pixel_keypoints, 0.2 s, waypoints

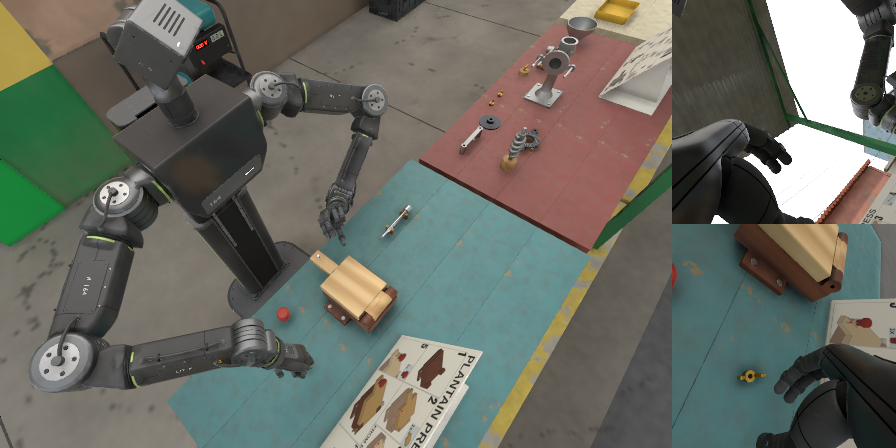R -105 344 792, -12 80 59, 91 -15 38, 36, tips 12 15 104, 20 63 105, 5 64 105, -8 34 55, -18 33 50. L 2 35 843, 28 81 -51, 48 34 81, 50, tips 13 -8 104, 20 -70 105, 5 -71 105, -8 -34 56, -18 -33 50. Base. Camera 923, -9 -54 -84

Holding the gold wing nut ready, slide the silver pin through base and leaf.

R459674507448725509469701525t500500500i500500500m500500500r500500500l500500500 L505448526522510543516495532t500500500i500500500m500501500r500500500l500500500 B500500500
